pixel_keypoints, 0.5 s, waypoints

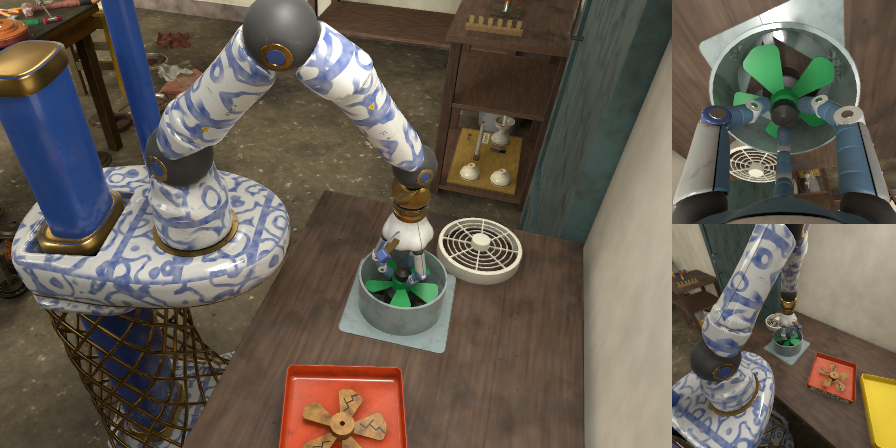R 132 91 1080, 1 74 67, -43 -60 67, 37, tips 0 -26 147, 23 13 146, -23 13 146. Base. Camera 879, 0 -75 -66

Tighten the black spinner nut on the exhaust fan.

R571500499579568517553567483t500501499i499499500m501501500 B501500500
